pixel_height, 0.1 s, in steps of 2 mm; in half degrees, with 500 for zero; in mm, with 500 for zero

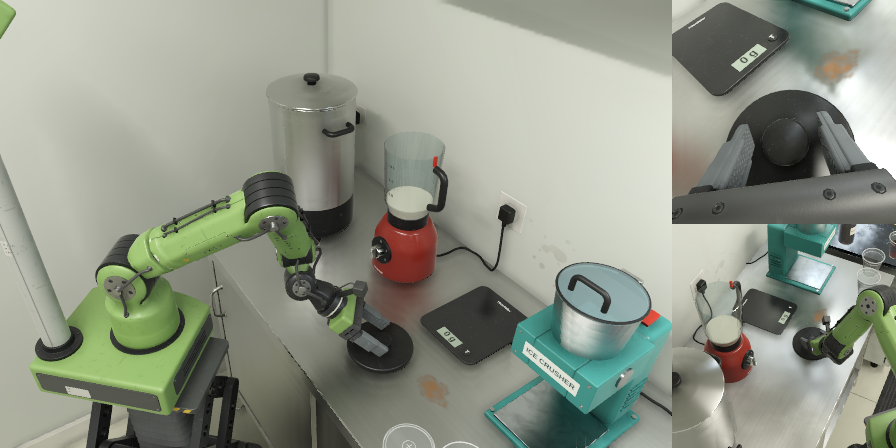R 101 914 841, 77 63 -9, -11 0 -99, 68. Camera 1863, 0 59 81, 100 0 0

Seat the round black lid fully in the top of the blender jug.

R380336473500500500500
